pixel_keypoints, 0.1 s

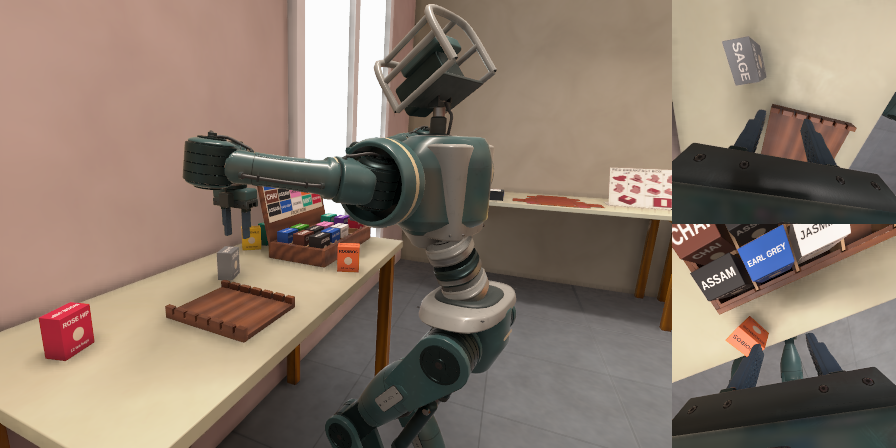R 75 -29 1237, -1 97 23, 57 -18 80, 60. L -266 22 1000, -2 97 26, 90 13 -41, 50. Base. Camera 405, 2 -98 -22

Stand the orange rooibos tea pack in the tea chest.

R519435476513494473522487479 L392450485403521481383514482 B500500500
